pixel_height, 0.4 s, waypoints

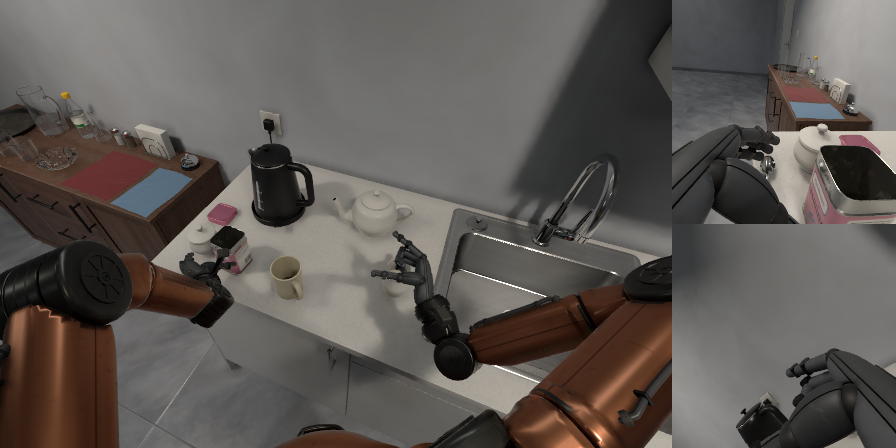R 100 505 404, -87 -16 46, 49 -14 86, 61, tips 13 -11 103, 13 89 104, 5 37 63, -9 34 55. L -313 667 512, 18 57 80, 98 -1 -21, 81, tips 12 18 99, 18 -97 100, 3 -97 101, -11 -98 98. Camera 777, 0 72 69, 100 0 0

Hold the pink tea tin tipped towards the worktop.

R386253272500500500500t500500500i500500500m500500500r500500500 L223254076t500500499i500500500m500499499r500500499
